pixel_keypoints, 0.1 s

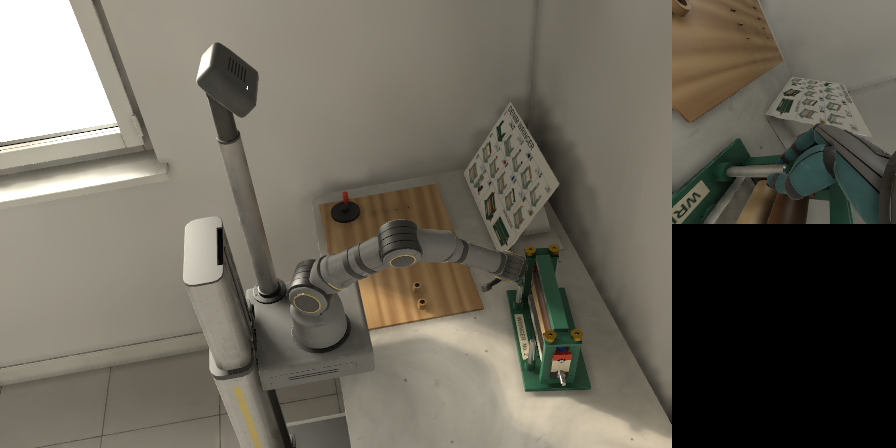R 488 147 1863, 48 63 61, 3 -71 71, 3, tips 13 27 104, 13 48 106, 6 37 53. Base. Camera 2283, -12 -73 -67

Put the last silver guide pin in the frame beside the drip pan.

R666545505682589506682583503t501511496i502488495m500499501 B500500500
